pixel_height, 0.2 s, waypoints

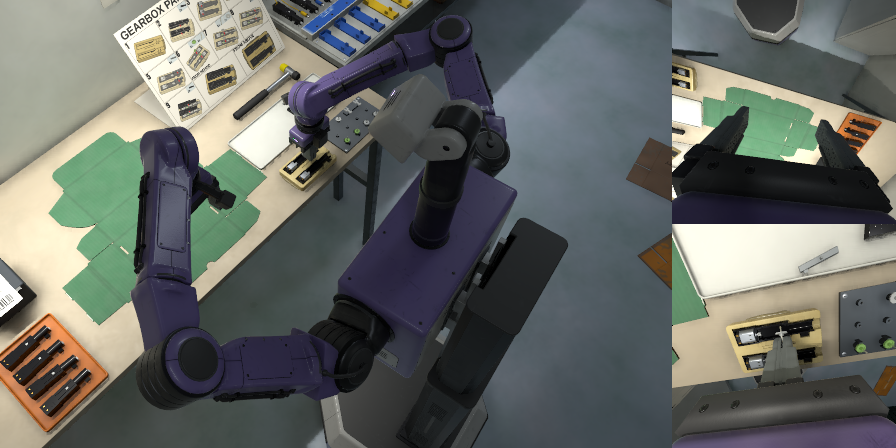R -71 1216 917, -4 100 4, 66 0 75, 1. L -261 950 560, 0 100 0, -57 0 -82, 94. Base. Camera 1260, 0 86 50, 100 0 0

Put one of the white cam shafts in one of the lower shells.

R309153041500500500503 L196221309 B500500500
